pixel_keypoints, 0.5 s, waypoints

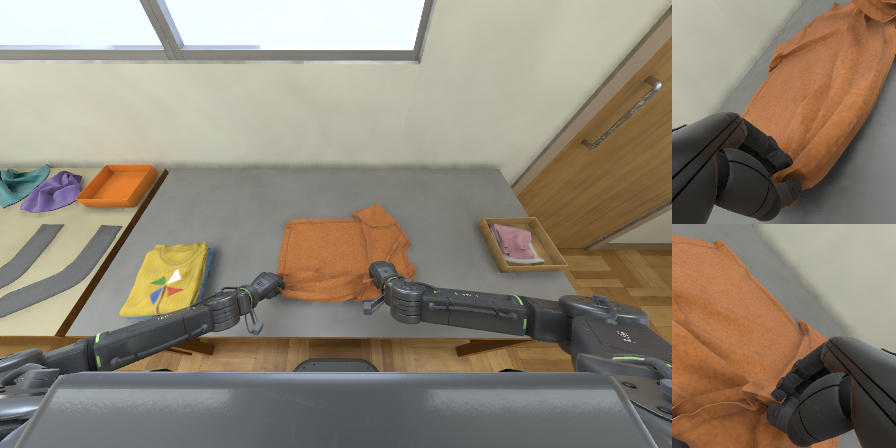R 113 165 661, -2 49 87, -19 -85 48, 0, tips 14 36 102, 17 49 105, 4 48 105, -11 43 103, -23 46 92. L -176 204 688, 9 45 89, -54 77 -33, 0, tips 14 -37 102, 18 -48 105, 3 -47 105, -11 -42 102, -23 -44 92. Base. Head 0 54. Camera 1491, 0 -58 -81

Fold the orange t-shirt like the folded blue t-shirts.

R547562487540587489538577489t501510496i500491497m499496499r500500500l500500500 L426583494440601495444592495t500490496i499511496m500504498r500500500l500501500 B500500500
